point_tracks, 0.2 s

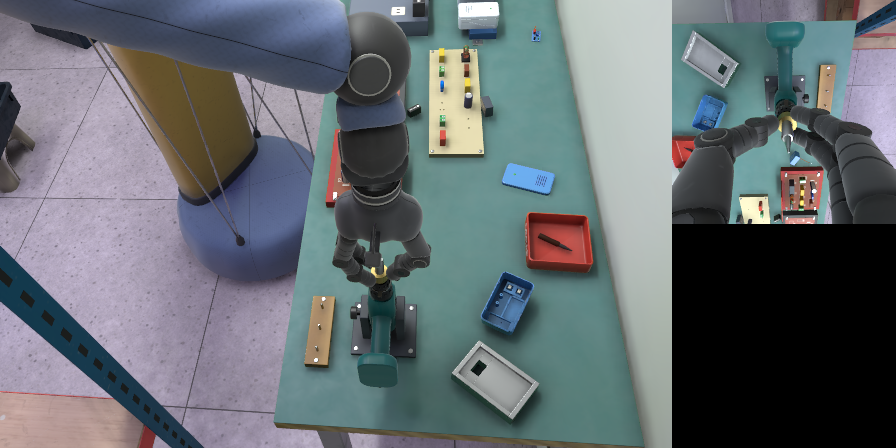R 67 65 853, 10 58 81, -98 -9 18, 12, tips 0 -17 176, 15 17 178, -15 18 177. Base. Camera 1712, -10 -59 -80
0: (377.6, 219.2, 0.756)
1: (392.1, 268.9, 0.850)
2: (369.9, 266.7, 0.856)
3: (0.000, -0.017, 0.176)
4: (0.015, 0.017, 0.178)
5: (-0.015, 0.018, 0.177)
base: (0.000, 0.000, 0.000)

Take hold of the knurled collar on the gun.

0: (377.8, 220.2, 0.755)
1: (387.2, 271.7, 0.847)
2: (375.5, 265.5, 0.856)
3: (0.000, -0.006, 0.171)
4: (0.015, 0.007, 0.174)
5: (-0.015, 0.009, 0.174)
